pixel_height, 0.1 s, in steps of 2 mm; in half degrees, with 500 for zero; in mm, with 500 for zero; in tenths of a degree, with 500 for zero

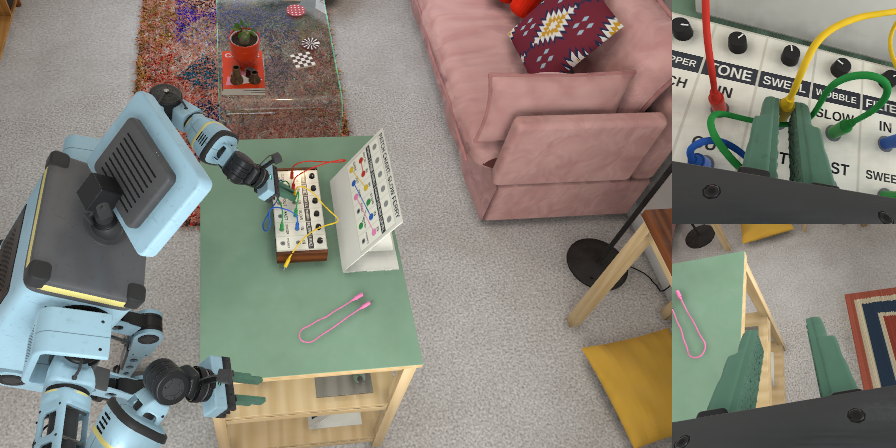R -58 1283 498, 80 58 17, 21 -1 -98, 34. L -9 1511 1207, 74 67 10, 13 0 -99, 9. Base. Camera 2350, 7 81 59, 100 -8 0

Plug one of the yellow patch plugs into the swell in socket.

R256389534 L290195416500500500491 B500500500
